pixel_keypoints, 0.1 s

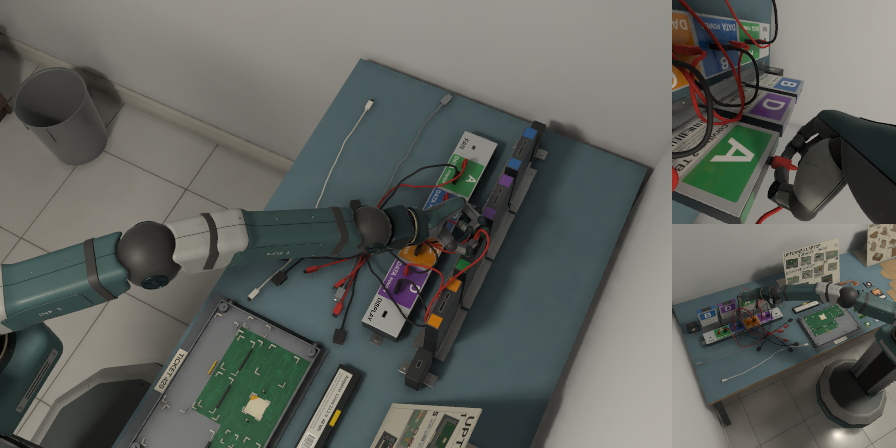R 263 30 1384, 78 55 29, 47 -83 31, 2, tips 16 34 106, 18 58 108, 6 45 62. Base. Camera 1431, -7 -44 -89

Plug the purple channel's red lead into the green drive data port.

R594472505641533507645522505t505517491i504482489m500500500 B500500500
